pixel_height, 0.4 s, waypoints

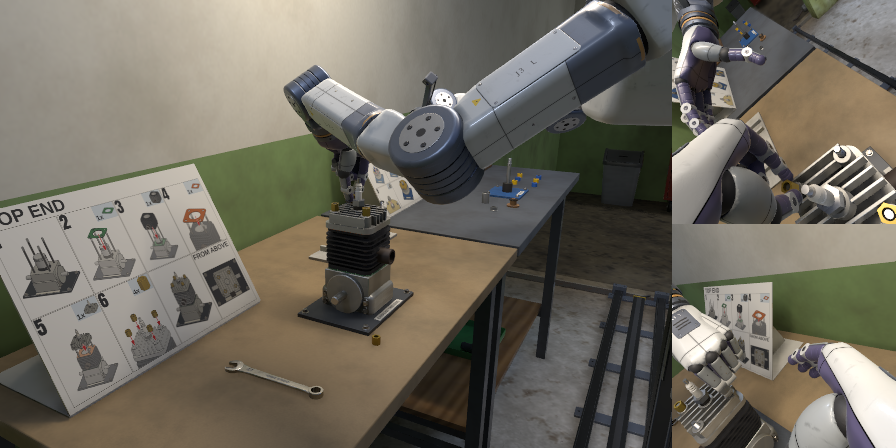R 101 217 1153, -15 57 -81, -98 0 19, 96, tips 15 -20 119, 21 114 120, 4 115 121, -13 115 117, -28 112 97. L 30 255 1026, 0 100 1, -59 0 -81, 1, tips 17 -36 124, 16 -60 125, 7 -45 69, -10 -41 62, -22 -41 57. Base. Camera 469, 0 29 96, 100 0 0

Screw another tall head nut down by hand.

R383161252t501500500i500500499m500500500r500500500l500500500 L351194213500499499499t497486496i505513496m500500499r500500500l501500499 B500500500
